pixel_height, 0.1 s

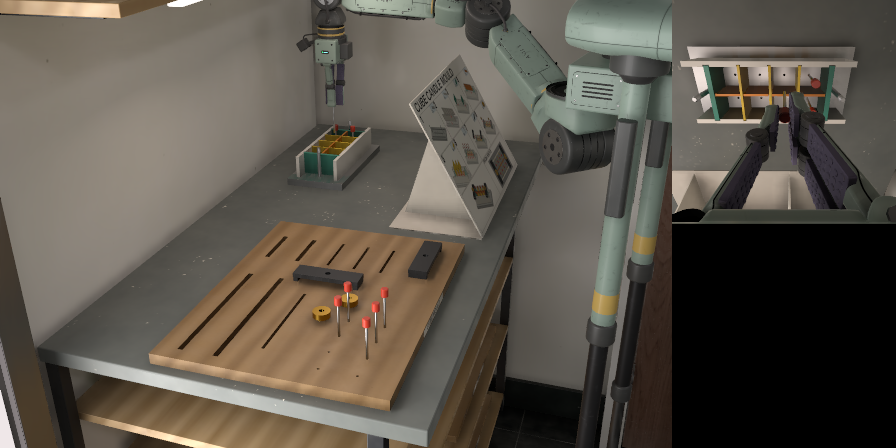R -23 524 1848, 0 100 0, 35 0 93, 9. Base. Camera 690, -1 42 91, 100 3 0

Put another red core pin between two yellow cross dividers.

R330100160500500500491 B500500500
